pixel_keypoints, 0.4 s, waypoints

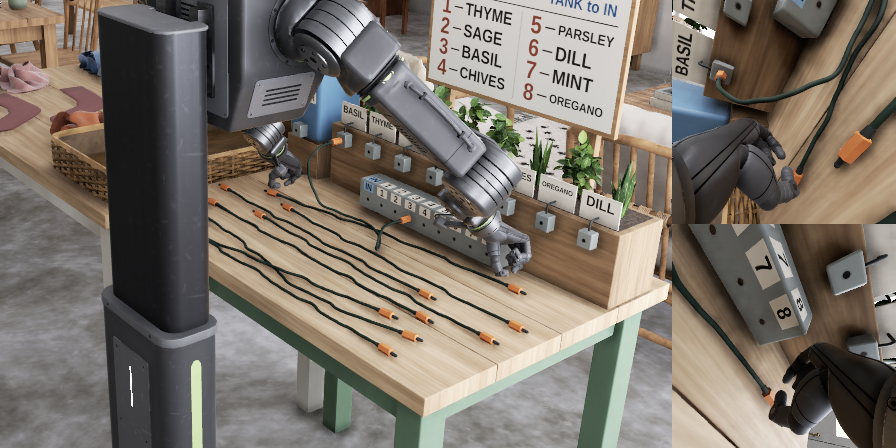R 334 99 1824, 23 97 7, 76 -22 61, 4, tips 14 27 89, 15 52 90, 6 36 62, -8 34 55, -18 33 50. L -128 -85 2208, -31 71 63, -74 24 -63, 4, tips 15 -27 89, 15 -52 90, 5 -36 62, -8 -34 55, -18 -32 50. Base. Camera 826, 4 -92 -39

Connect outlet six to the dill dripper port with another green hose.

R657496502668589504674585503t500499501i500501501m500500501r500500501l500500500 L459392506437454502446449505t500501501i500499501m501500500r500500501l500500501
